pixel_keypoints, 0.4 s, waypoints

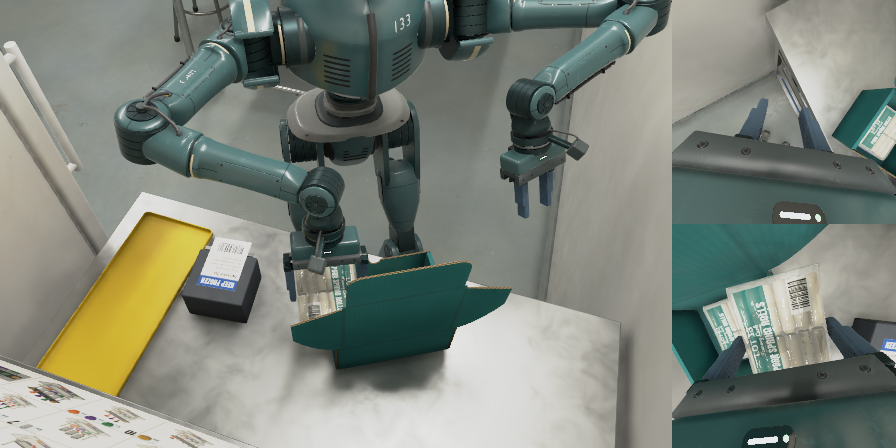R -15 115 991, 3 79 62, -99 10 -8, 110. L 369 -36 1047, 22 82 53, -85 42 -30, 44. Base. Camera 1005, -1 -60 -80

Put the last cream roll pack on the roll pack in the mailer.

R542509511579579512508597507 L694384500683480500709459500 B500501500
